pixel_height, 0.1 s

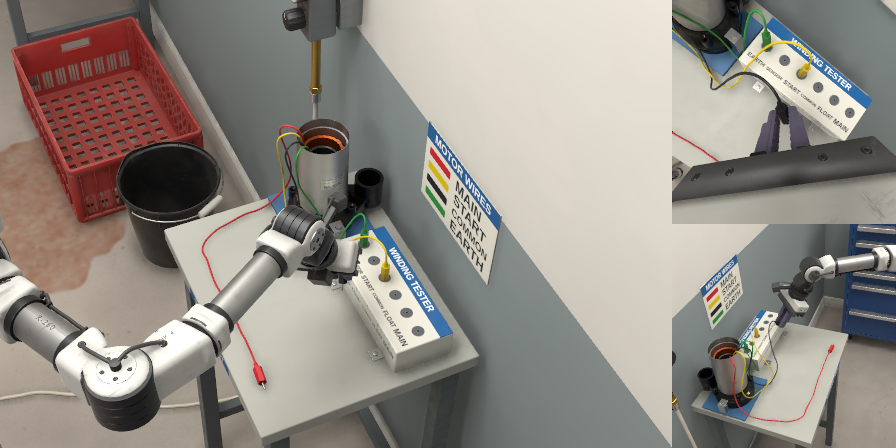R 41 1410 1179, 31 87 38, 94 -21 -28, 14. Camera 1547, 2 74 67, 100 -2 0

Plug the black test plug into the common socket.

R351270140517509496486
